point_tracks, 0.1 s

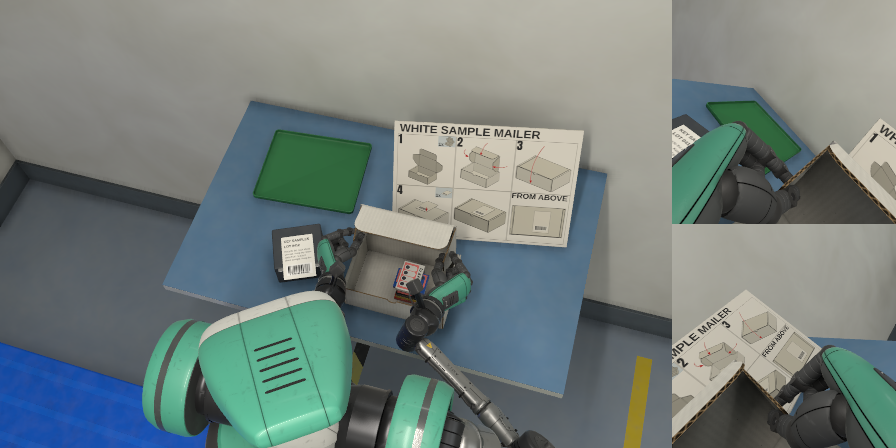R 242 74 1733, -6 -60 80, 99 -16 -5, 0, tips 17 39 124, 17 58 127, 7 45 63, -10 43 56, -22 42 51. L 46 25 1781, 70 -43 57, 70 59 -41, 0, tips 17 -40 124, 16 -56 126, 7 -45 63, -10 -43 56, -22 -41 51. Base. Camera 1716, -10 -51 -85
0: (455.8, 294.0, 1.637)
1: (441.5, 257.7, 1.734)
2: (450.7, 256.3, 1.733)
3: (0.017, 0.039, 0.124)
4: (0.017, 0.058, 0.127)
5: (0.007, 0.045, 0.063)
6: (-0.010, 0.043, 0.056)
7: (-0.022, 0.042, 0.051)
10: (317.6, 258.6, 1.712)
11: (358.8, 236.8, 1.777)
12: (352.5, 231.5, 1.785)
13: (0.017, -0.040, 0.124)
14: (0.016, -0.056, 0.126)
15: (0.007, -0.045, 0.063)
16: (-0.010, -0.043, 0.056)
17: (-0.022, -0.041, 0.051)
base: (0.000, 0.000, 0.000)

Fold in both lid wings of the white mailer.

0: (452.8, 302.7, 1.645)
1: (437.6, 265.1, 1.739)
2: (446.6, 263.5, 1.738)
3: (0.015, 0.045, 0.122)
4: (0.019, 0.040, 0.121)
5: (0.007, 0.044, 0.062)
6: (-0.010, 0.043, 0.055)
7: (-0.021, 0.041, 0.052)
10: (317.7, 267.7, 1.719)
11: (359.7, 245.4, 1.781)
12: (353.5, 239.9, 1.789)
13: (0.014, -0.047, 0.121)
14: (0.018, -0.041, 0.121)
15: (0.007, -0.044, 0.063)
17: (-0.021, -0.041, 0.052)
